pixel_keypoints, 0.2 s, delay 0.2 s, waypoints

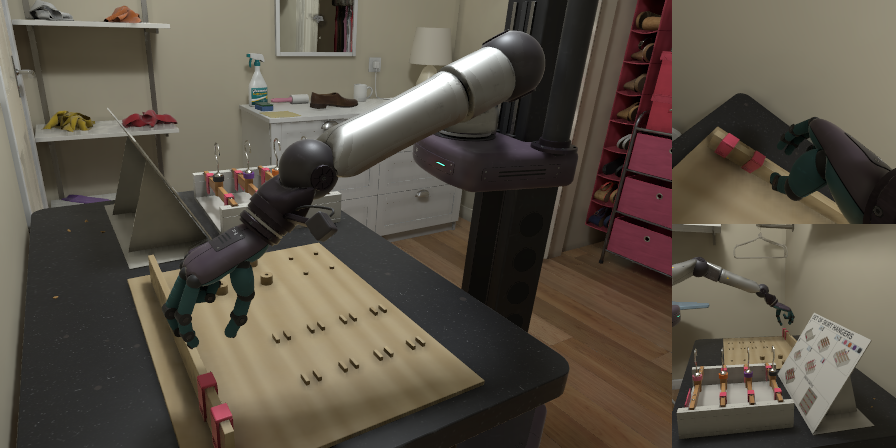R -156 134 618, -15 94 31, -86 3 -51, 35, tips 15 22 124, 24 71 125, 6 71 125, -10 40 66, -21 39 60. Base. Camera 1223, 3 -93 -37

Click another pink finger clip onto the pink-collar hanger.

R379566473394694477346705472t500500500m500500500r500500500l500500500 B500500500
